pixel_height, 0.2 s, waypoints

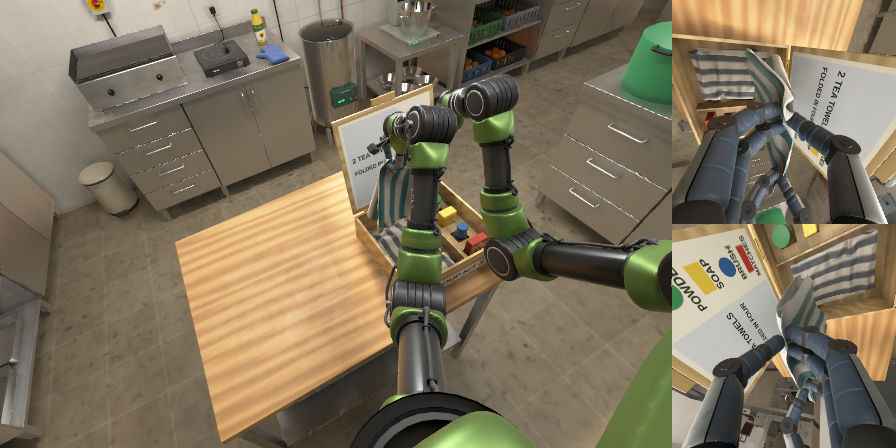R 189 553 719, -30 93 22, 15 27 -95, 0, tips 0 -7 145, 12 9 146, -12 9 147. L 85 556 667, -10 94 33, -43 -34 84, 0, tips 0 11 144, 12 -10 145, -12 -4 147. Base. Camera 952, -8 76 64, 99 11 0

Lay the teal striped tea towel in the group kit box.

R428147385500500500500t500516492i500489495m500484493 L390164382500500500499t500487494i500506497m500513494 B500500500
